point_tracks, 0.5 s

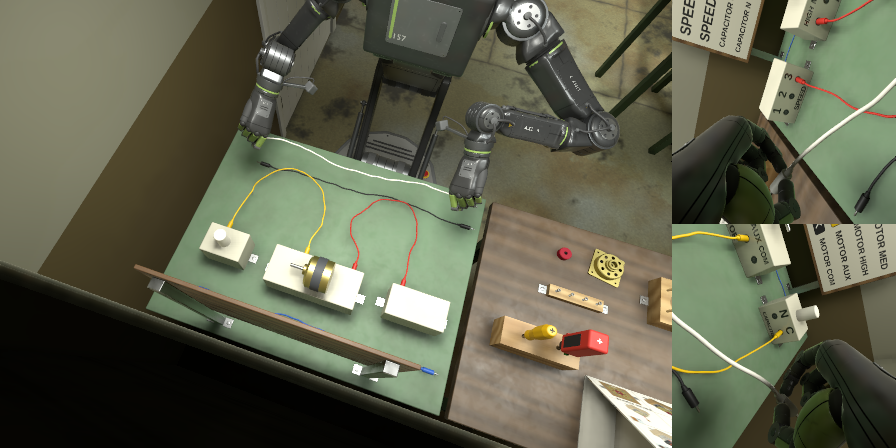R -224 -231 1055, -49 30 82, -5 93 -37, 1, tips 18 34 106, 20 57 108, 6 45 63, -10 43 56, -22 42 51. L 331 -51 997, 36 59 73, 58 -75 31, 2, tips 18 -34 106, 19 -57 107, 7 -45 63, -11 -43 56, -22 -42 51. Base. Camera 1057, 2 -37 -93
0: (267.3, 113.6, 0.957)
1: (252.2, 133.9, 1.059)
2: (251.2, 140.6, 1.051)
3: (0.018, 0.034, 0.106)
4: (0.020, 0.057, 0.108)
5: (0.006, 0.045, 0.063)
6: (-0.010, 0.043, 0.056)
7: (-0.022, 0.042, 0.051)
10: (458.8, 171.0, 0.910)
11: (467.1, 200.0, 1.001)
12: (463.0, 206.3, 0.994)
13: (0.018, -0.034, 0.106)
14: (0.019, -0.057, 0.107)
15: (0.007, -0.045, 0.063)
16: (-0.011, -0.043, 0.056)
17: (-0.022, -0.042, 0.051)
base: (0.000, 0.000, 0.000)

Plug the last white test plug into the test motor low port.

0: (291.5, 129.4, 0.952)
1: (272.3, 154.5, 1.045)
2: (274.4, 160.8, 1.039)
3: (0.018, 0.041, 0.103)
4: (0.020, 0.049, 0.104)
5: (0.006, 0.045, 0.062)
7: (-0.021, 0.041, 0.052)
10: (461.1, 180.3, 0.911)
11: (465.5, 215.1, 0.994)
12: (459.4, 219.0, 0.989)
13: (0.018, -0.042, 0.102)
14: (0.020, -0.049, 0.104)
